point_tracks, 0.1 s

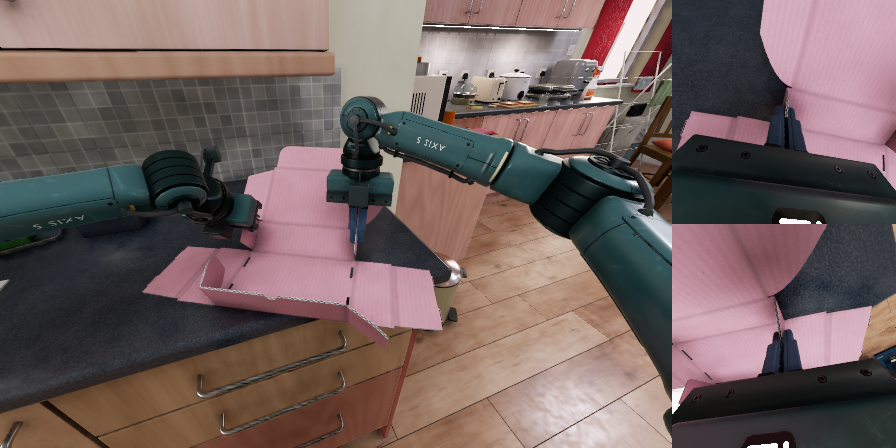R 39 22 495, -2 89 45, 99 8 -11, 2. L -178 3 521, 9 26 96, 99 8 -12, 2. Base. Camera 355, 0 -84 -55
0: (359.7, 173.0, 0.442)
1: (349.8, 234.0, 0.497)
2: (361.4, 235.0, 0.494)
10: (214.2, 204.6, 0.406)
11: (251.8, 224.8, 0.520)
12: (241.3, 223.9, 0.522)
base: (0.000, 0.000, 0.000)

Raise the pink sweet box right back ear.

0: (359.5, 173.1, 0.442)
1: (350.3, 234.1, 0.497)
2: (360.7, 235.0, 0.495)
10: (214.1, 206.0, 0.406)
11: (260.0, 226.6, 0.518)
12: (232.4, 224.4, 0.524)
